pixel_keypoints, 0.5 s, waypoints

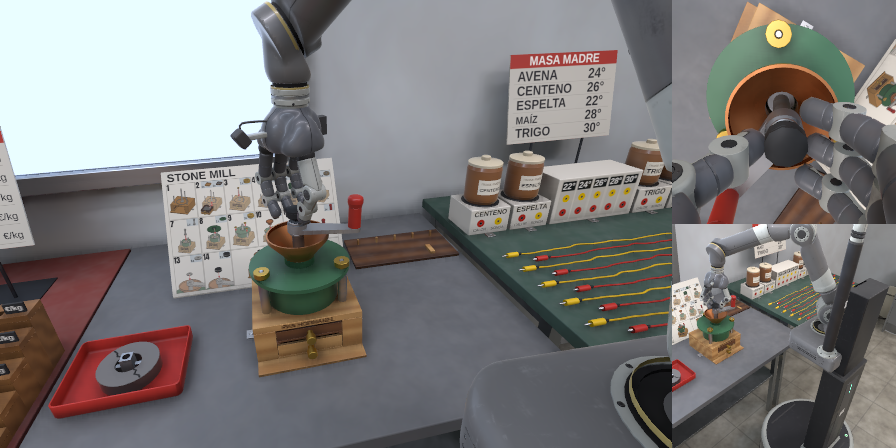R -71 -31 656, 0 88 47, -60 -38 70, 30, tips 0 -27 176, 30 20 177, 0 27 179, -30 21 177. Base. Camera 533, -3 -90 -44

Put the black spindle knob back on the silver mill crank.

R456373500470483489449463511t500489500i500514501m500509500r500513501 B500500500
